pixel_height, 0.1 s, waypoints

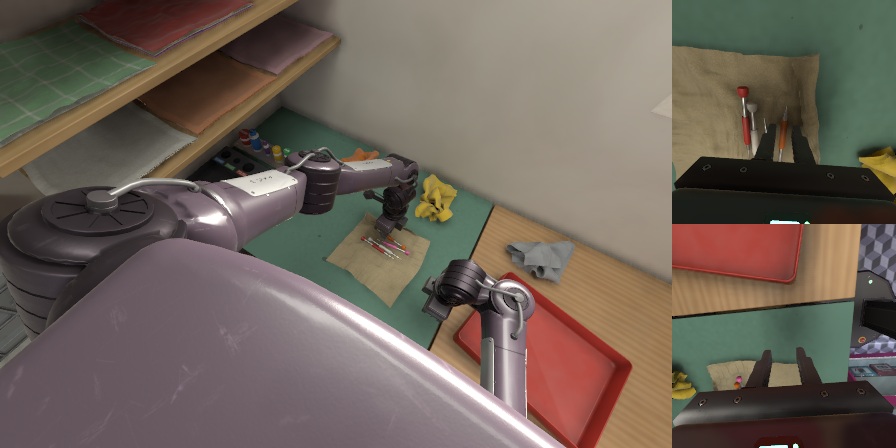R 246 697 177, 5 100 7, -57 9 -82, 34. L 166 782 427, 0 100 0, 64 0 77, 22. Base. Head 35 59. Camera 809, 0 86 51, 100 0 0

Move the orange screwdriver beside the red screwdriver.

R432301112501501499500 L385233018500499500500 B500499500
